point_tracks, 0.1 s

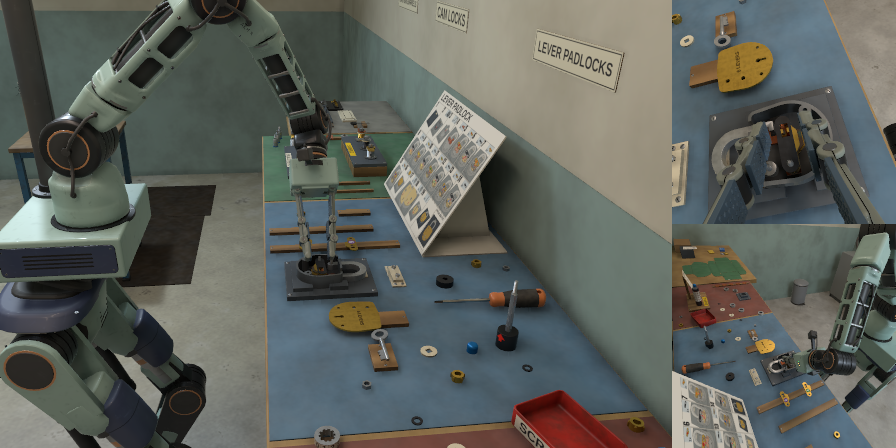R -33 48 1121, 9 94 -33, -99 4 -13, 32. Base. Camera 590, 1 -90 -43
0: (313.6, 190.7, 1.160)
1: (331.3, 246.9, 1.124)
2: (304.9, 248.2, 1.117)
base: (0.000, 0.000, 0.000)

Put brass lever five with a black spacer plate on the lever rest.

0: (314.0, 196.1, 1.166)
1: (331.6, 252.1, 1.130)
2: (305.3, 253.4, 1.123)
